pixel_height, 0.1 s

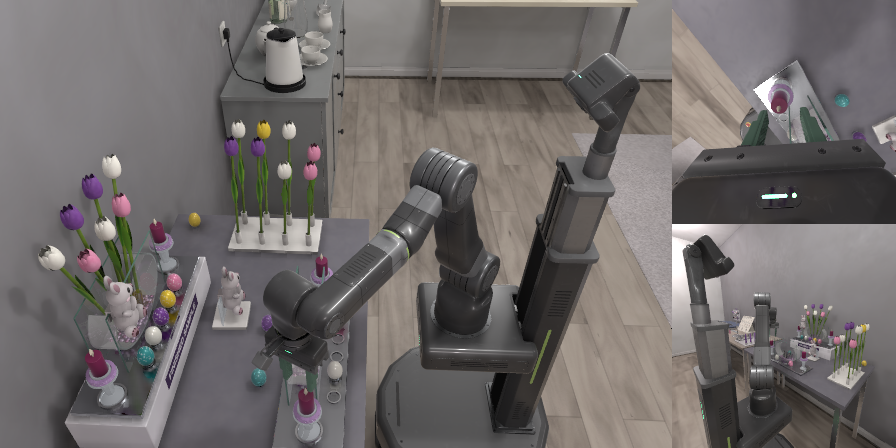R -84 920 635, 1 100 -3, -86 2 51, 45. Base. Camera 1123, -1 64 77, 100 1 0

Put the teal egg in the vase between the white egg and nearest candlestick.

R276362232496489499508 B500500500
